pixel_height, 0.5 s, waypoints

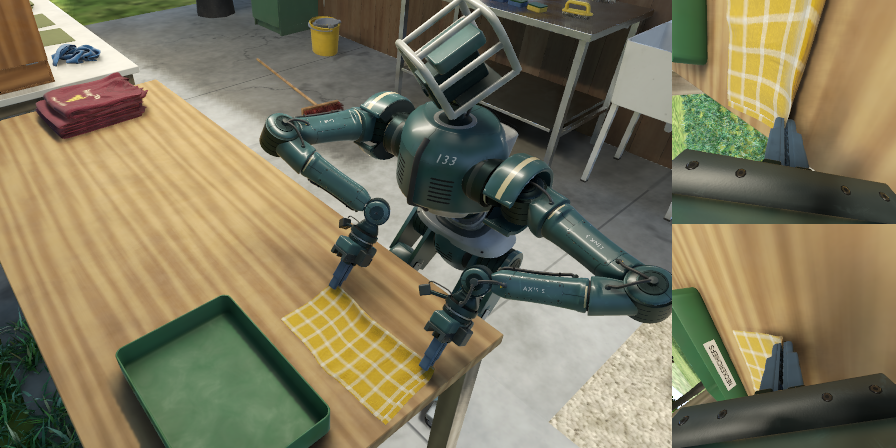R 2 899 890, -48 79 -38, 61 61 50, 2. L 196 900 656, -45 80 -38, 62 60 51, 2. Base. Camera 926, 0 62 78, 100 0 0

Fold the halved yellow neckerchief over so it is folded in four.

R335283028499500500514 L426362026499500500514 B500500500
